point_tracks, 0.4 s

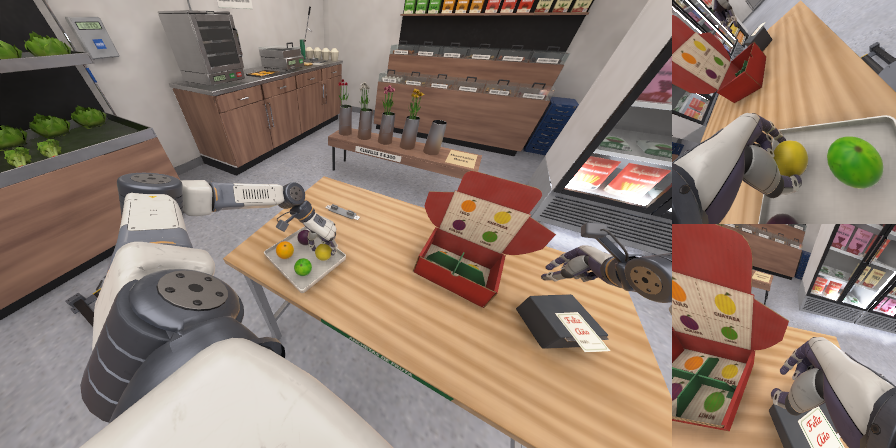R 529 117 556, -24 51 83, 72 -48 50, 14, tips 15 27 124, 15 67 125, 7 44 74, -10 40 66, -21 39 59. L -41 89 769, 0 74 68, -96 -19 20, 35, tips 16 -11 124, 15 -79 125, 6 -44 66, -9 -40 59, -21 -39 53. Base. Head 43 42. Camera 629, 0 -74 -67
0: (609.6, 250.6, 0.456)
1: (547.2, 274.3, 0.547)
2: (550.5, 266.3, 0.564)
3: (0.015, 0.027, 0.124)
4: (0.015, 0.067, 0.125)
5: (0.007, 0.044, 0.074)
6: (-0.010, 0.040, 0.066)
7: (-0.021, 0.039, 0.059)
10: (321.6, 223.3, 0.688)
11: (315.3, 247.5, 0.775)
12: (330.5, 250.8, 0.764)
13: (0.016, -0.011, 0.124)
14: (0.015, -0.079, 0.125)
15: (0.006, -0.044, 0.066)
16: (-0.009, -0.040, 0.059)
17: (-0.021, -0.039, 0.053)
base: (0.000, 0.000, 0.000)
head: (0.749, 0.740)

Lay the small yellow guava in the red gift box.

0: (609.7, 250.6, 0.456)
1: (547.3, 274.3, 0.547)
2: (550.6, 266.4, 0.564)
4: (0.015, 0.066, 0.125)
5: (0.007, 0.044, 0.073)
6: (-0.010, 0.041, 0.065)
7: (-0.021, 0.039, 0.060)
10: (326.7, 212.1, 0.655)
11: (322.1, 239.1, 0.740)
12: (333.7, 241.4, 0.732)
13: (0.016, -0.022, 0.123)
14: (0.016, -0.068, 0.124)
15: (0.006, -0.044, 0.064)
16: (-0.010, -0.041, 0.057)
17: (-0.021, -0.040, 0.052)
